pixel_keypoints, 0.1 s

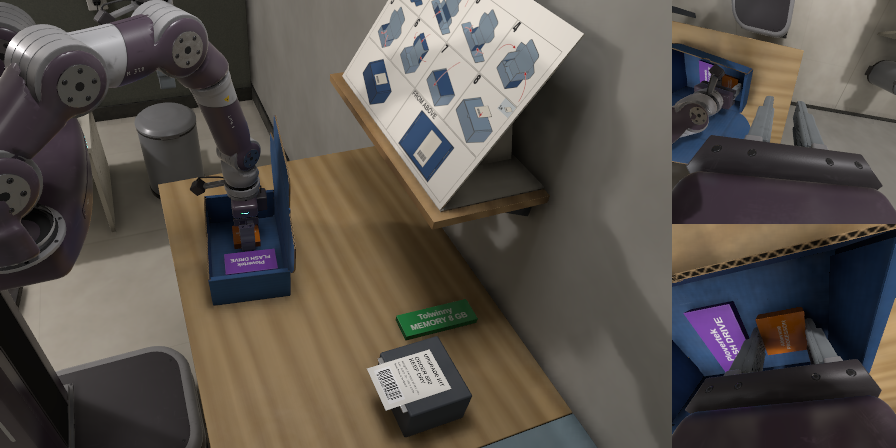R -191 22 1159, -5 71 70, -20 -69 69, 55. L -333 -288 1057, -5 72 69, -35 -66 66, 30. Base. Camera 846, 5 -72 -69

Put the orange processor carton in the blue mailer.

R407451501412537497408493504 L320190500329271500332289500 B500500500
